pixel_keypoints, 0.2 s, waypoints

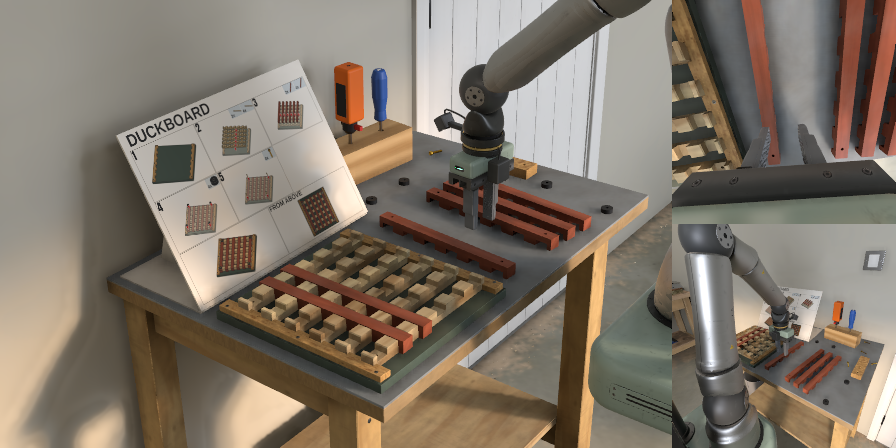R 238 -12 1792, 3 89 46, 71 -35 61, 36. Base. Camera 897, -4 -89 -46

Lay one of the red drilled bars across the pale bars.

R635401493623510493645492493
